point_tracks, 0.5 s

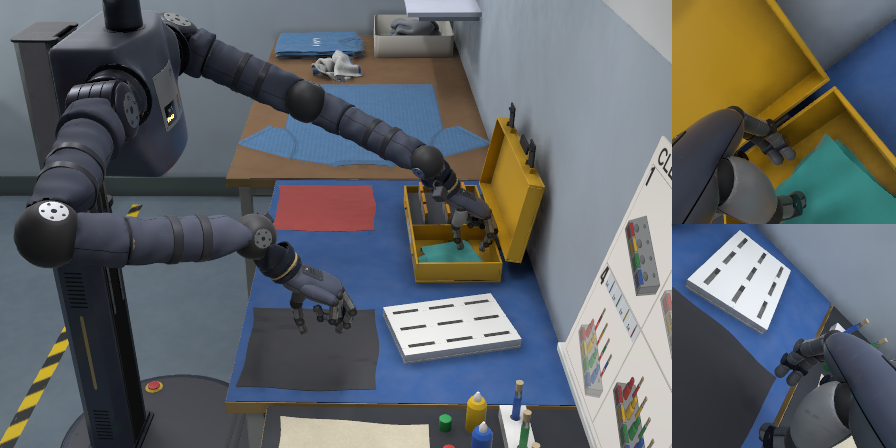R -26 176 1393, 2 88 48, 99 -7 9, 46, tips 15 16 124, 24 78 125, 6 77 125, -10 40 66, -22 39 60. L 302 45 1783, 2 88 48, -100 1 2, 33, tips 15 -24 125, 24 -69 125, 7 -73 126, -10 -40 66, -21 -39 59. Base. Camera 946, -1 -88 -48
0: (318.4, 265.4, 1.335)
1: (301.5, 325.6, 1.390)
2: (339.2, 322.4, 1.396)
3: (0.015, 0.016, 0.124)
4: (0.024, 0.078, 0.125)
5: (0.006, 0.077, 0.125)
6: (-0.010, 0.040, 0.066)
7: (-0.022, 0.039, 0.060)
10: (473.9, 195.1, 1.725)
11: (458.8, 243.3, 1.783)
12: (482.4, 243.0, 1.782)
13: (0.015, -0.024, 0.125)
14: (0.024, -0.069, 0.125)
15: (0.007, -0.073, 0.126)
16: (-0.010, -0.040, 0.066)
17: (-0.021, -0.039, 0.059)
base: (0.000, 0.000, 0.000)

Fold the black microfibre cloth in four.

0: (318.9, 265.1, 1.336)
1: (301.9, 325.2, 1.391)
2: (339.8, 322.1, 1.397)
10: (469.3, 170.9, 1.691)
11: (453.0, 220.5, 1.749)
12: (476.6, 221.1, 1.747)
13: (0.015, -0.024, 0.124)
15: (0.007, -0.070, 0.125)
